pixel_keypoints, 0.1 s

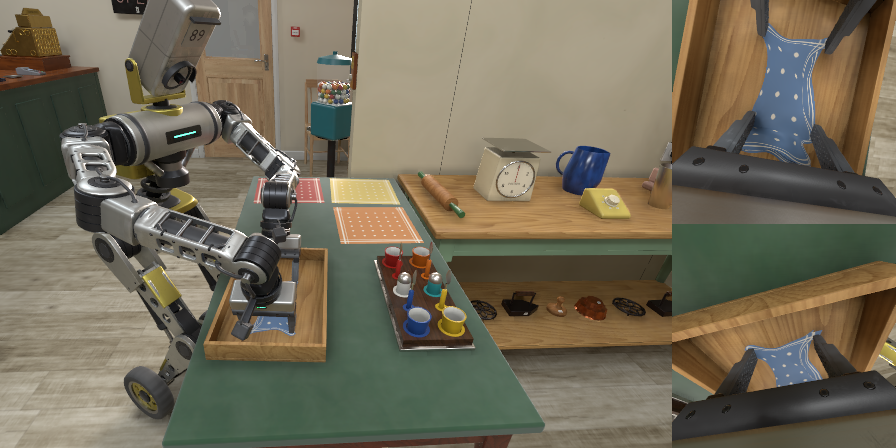R -133 201 728, -4 69 72, -100 -4 -2, 79. L -141 144 835, -4 99 11, -100 -4 -2, 78. Base. Camera 543, 4 -89 -46

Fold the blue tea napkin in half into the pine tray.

R427612515457661515405658513 L440525508420600511459603512 B500500500
